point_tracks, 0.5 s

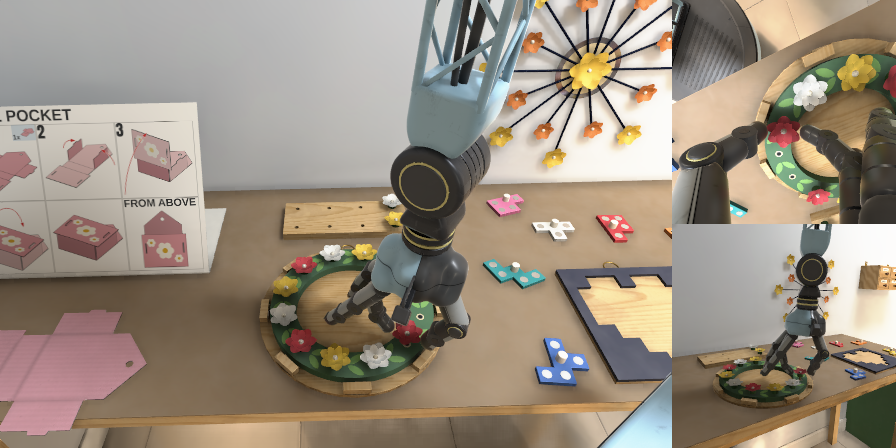R 105 152 649, -2 76 65, -90 -29 32, 40, tips 0 -33 176, 30 108 170, 0 30 178, -30 97 175. Camera 593, -1 -77 -64
0: (418.8, 270.6, 0.570)
1: (427.1, 335.1, 0.639)
2: (387.9, 320.0, 0.658)
3: (0.000, -0.033, 0.176)
4: (0.030, 0.108, 0.170)
5: (0.000, 0.030, 0.178)
6: (-0.030, 0.097, 0.175)

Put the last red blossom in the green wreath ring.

0: (418.3, 274.4, 0.575)
1: (421.6, 336.1, 0.647)
2: (392.5, 324.7, 0.661)
3: (0.000, -0.027, 0.175)
4: (0.030, 0.110, 0.169)
5: (0.000, 0.022, 0.176)
6: (-0.030, 0.097, 0.174)
